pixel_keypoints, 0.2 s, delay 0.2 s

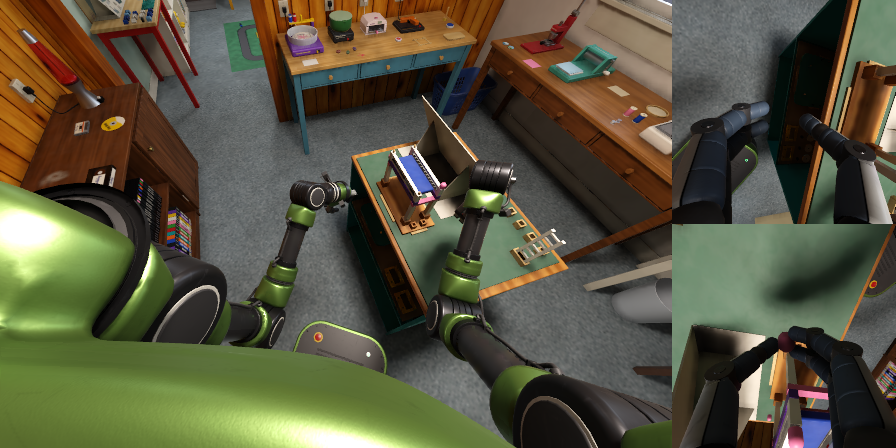R 416 -30 757, 0 50 87, -84 47 -27, 9, tips 0 -13 144, 12 13 146, -12 12 146. L 19 -74 838, 13 15 98, 89 -44 -5, 34, tips 0 26 146, 12 -25 146, -12 -25 146. Base. Camera 835, 0 -49 -87

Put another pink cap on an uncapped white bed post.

R622411453605450459602454460t500507497i500494498m500495498 L500454500510464500499472500t500500500i500500500m500500500 B500500500
